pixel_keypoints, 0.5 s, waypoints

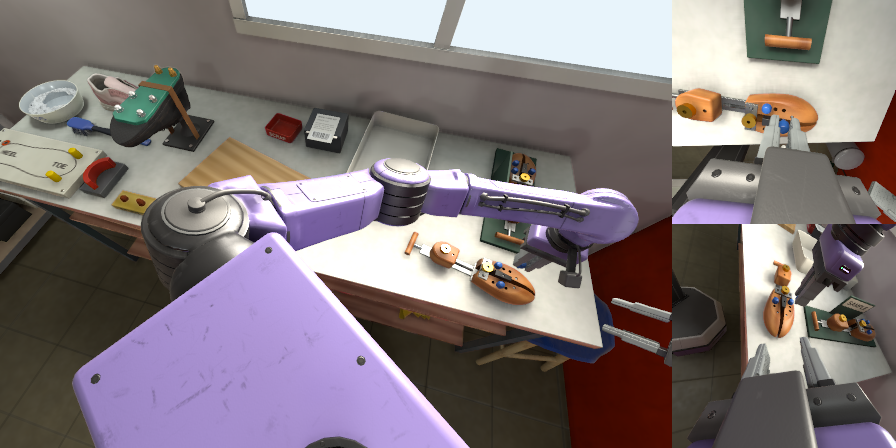R 546 180 547, -61 -23 76, 25 -96 -8, 45. L 430 87 638, 0 48 88, 88 41 -23, 15. Base. Head 48 61. Camera 701, 0 -48 -88

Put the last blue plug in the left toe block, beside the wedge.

R868688500 L715528539685562535676557530 B500500500 E500500
